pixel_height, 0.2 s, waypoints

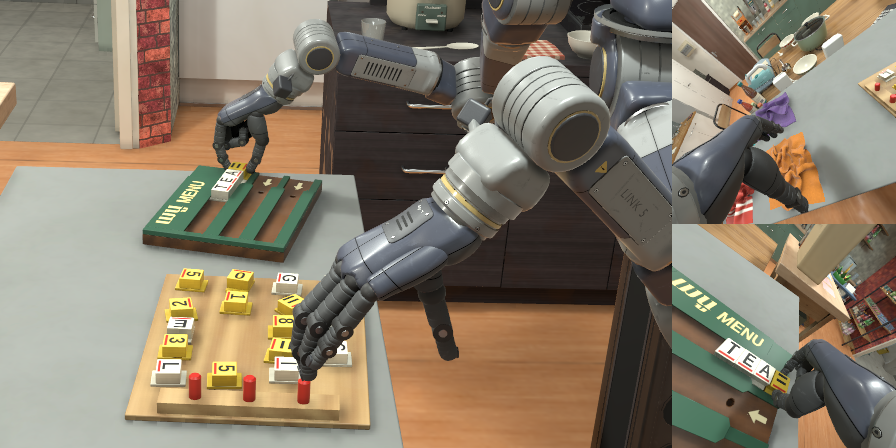R -123 676 1704, -1 100 0, -98 -1 19, 12, tips 15 29 124, 15 67 125, 7 45 63, -10 42 56, -22 42 52. L 58 468 787, 0 100 0, 99 0 14, 96, tips 15 12 123, 21 -106 124, 4 -106 125, -13 -107 122, -28 -104 102. Base. Camera 716, 2 41 91, 100 -5 0

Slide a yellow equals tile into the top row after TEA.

R237167038500500500488t501513496i502487497m500500500r500500500l501500500 L377348249 B500500500
